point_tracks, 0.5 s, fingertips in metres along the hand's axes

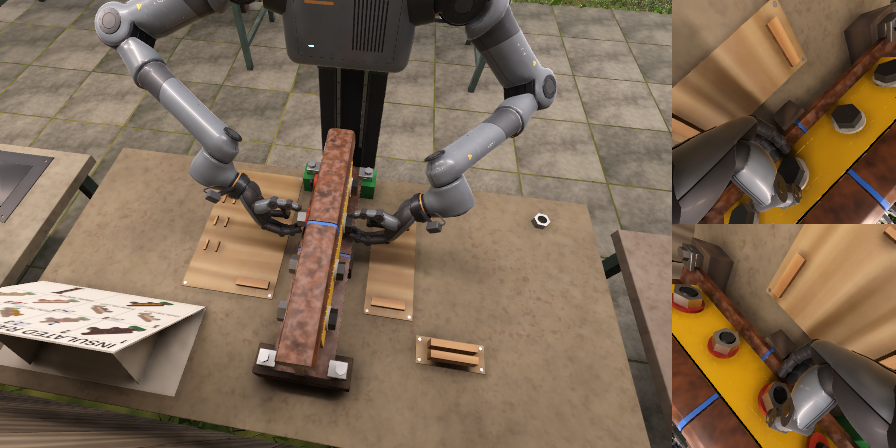R -95 -14 804, 99 13 -7, -4 71 70, 46, tips 16 15 124, 26 77 125, 6 78 124, -13 40 66. L 48 1 792, -99 -12 8, 2 -66 -75, 45, tips 17 -16 123, 26 -78 125, 6 -77 124, -13 -40 67. Base. Camera 795, 0 -51 -86
0: (245.4, 210.6, 0.813)
1: (294.1, 206.5, 0.781)
2: (295.3, 226.8, 0.828)
3 thumb: (0.016, 0.015, 0.124)
4 index: (0.026, 0.077, 0.125)
5 middle: (0.006, 0.078, 0.124)
6 ring: (-0.013, 0.040, 0.066)
10: (407.5, 229.9, 0.782)
11: (356.5, 214.0, 0.767)
12: (354.7, 232.4, 0.817)
13 thumb: (0.017, -0.016, 0.123)
14 index: (0.026, -0.078, 0.125)
15 middle: (0.006, -0.077, 0.124)
16 ring: (-0.013, -0.040, 0.067)
base: (0.000, 0.000, 0.000)

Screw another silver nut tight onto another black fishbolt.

0: (245.9, 209.9, 0.812)
1: (297.6, 202.9, 0.808)
2: (292.9, 230.3, 0.796)
3 thumb: (0.016, 0.014, 0.124)
4 index: (0.027, 0.078, 0.125)
5 middle: (0.006, 0.077, 0.124)
6 ring: (-0.013, 0.040, 0.067)
10: (405.7, 229.7, 0.784)
11: (353.2, 227.2, 0.762)
12: (354.7, 219.6, 0.825)
14 index: (0.026, -0.077, 0.125)
15 middle: (0.006, -0.078, 0.125)
